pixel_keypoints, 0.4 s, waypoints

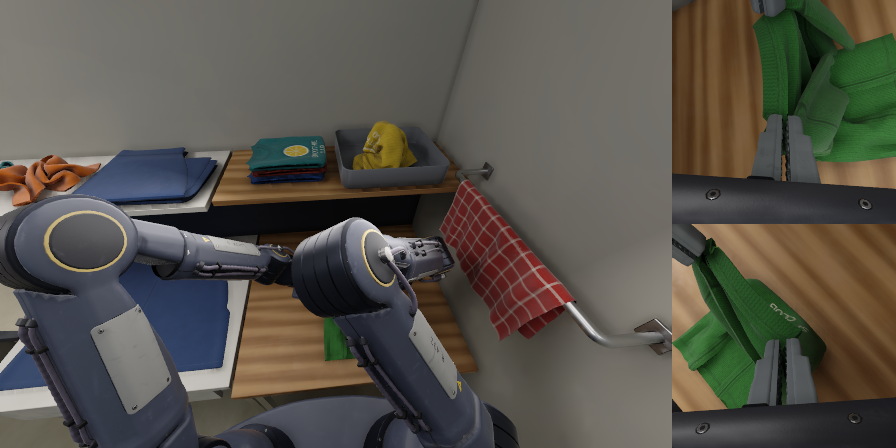R 110 166 687, -42 44 79, 55 -57 61, 4. L -12 172 682, 61 38 70, -13 91 -38, 3. Base. Head -5 43. Camera 1553, 0 -73 -69

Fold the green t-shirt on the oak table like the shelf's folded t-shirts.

R559536561532559558535554549 L464541567492563557493556551 B500500500 E501500
